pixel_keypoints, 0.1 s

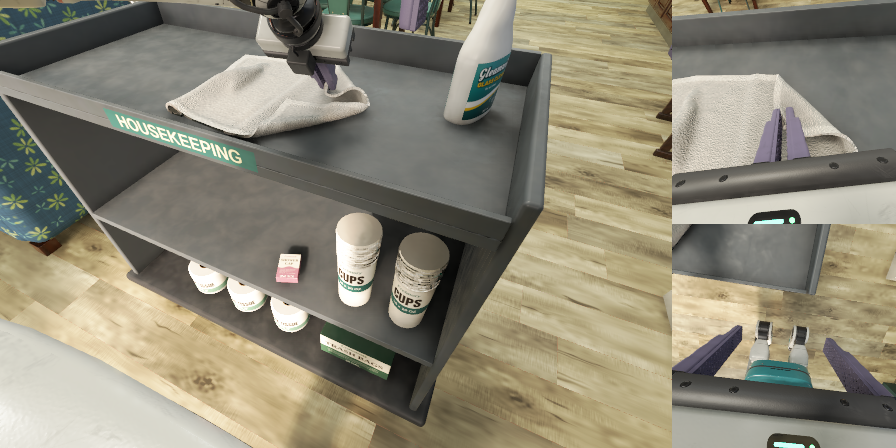R 111 -111 176, 0 69 72, 90 31 -30, 128. L -14 -264 604, 19 0 98, 96 20 -19, 8. Camera 1139, 0 -69 -72

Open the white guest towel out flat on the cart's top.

R883031501 L477224487500279490489277488
